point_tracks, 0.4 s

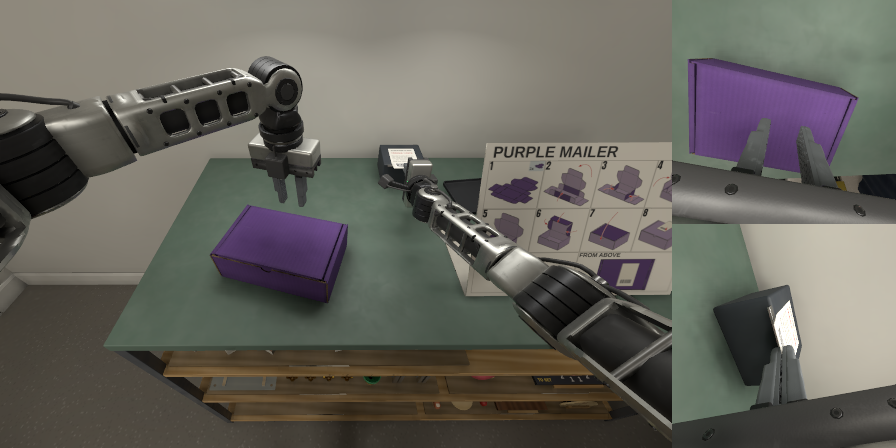R 194 -151 743, 1 -54 84, 0 -84 -54, 0. L -85 -52 539, 0 69 72, 96 20 -19, 30. Base. Head 0 46. Camera 512, 0 -70 -72
0: (417.8, 186.2, 0.642)
1: (406.3, 170.7, 0.749)
2: (407.4, 163.6, 0.738)
10: (282.8, 140.7, 0.452)
11: (303.4, 198.7, 0.534)
12: (279.8, 194.2, 0.543)
base: (0.000, 0.000, 0.000)
head: (0.001, 0.801)

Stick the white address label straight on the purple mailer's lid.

0: (421.6, 183.7, 0.590)
1: (408.6, 168.1, 0.697)
2: (409.8, 160.4, 0.686)
10: (282.8, 140.7, 0.452)
11: (303.4, 198.7, 0.534)
12: (279.8, 194.2, 0.544)
head: (-0.001, 0.801)
